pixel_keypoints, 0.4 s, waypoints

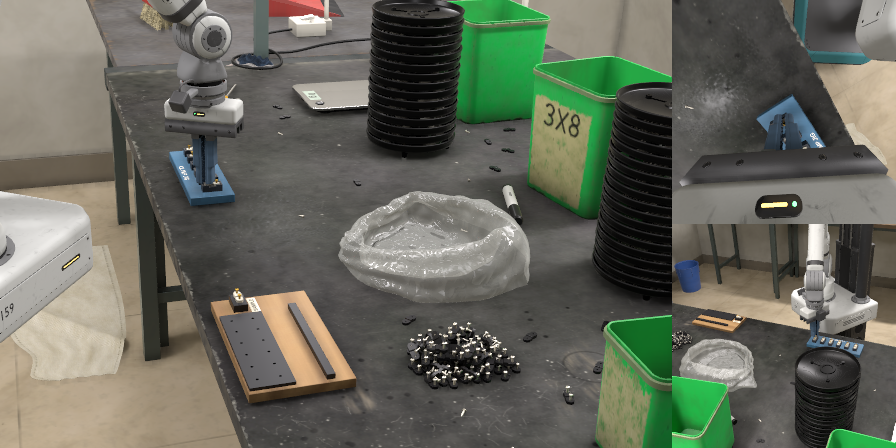R -203 -77 1547, -3 91 42, -98 -11 16, 4. Camera 1385, 3 -91 -42

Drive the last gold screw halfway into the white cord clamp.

R368317501375428500363426501
